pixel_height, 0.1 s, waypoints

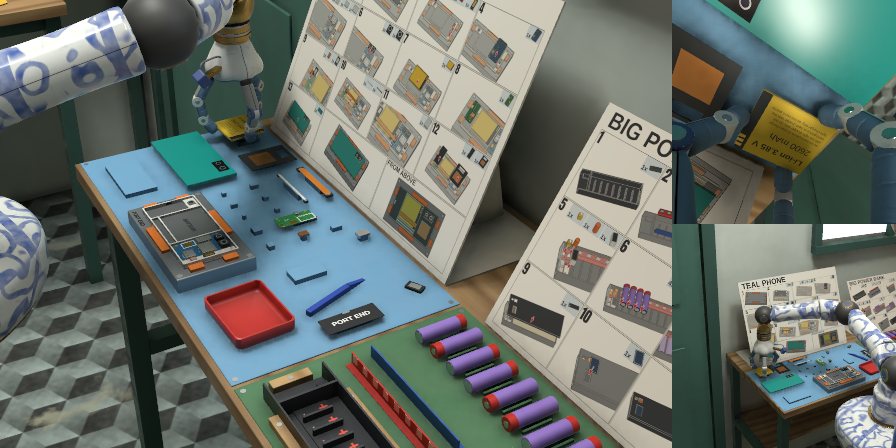R -163 686 1394, 0 100 0, -54 0 84, 67, tips 0 -41 146, 36 20 146, -36 20 146. Base. Camera 717, 0 53 85, 100 0 0

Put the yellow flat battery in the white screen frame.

R227130052500500501485t500507499i490495498m511495498 B500500500
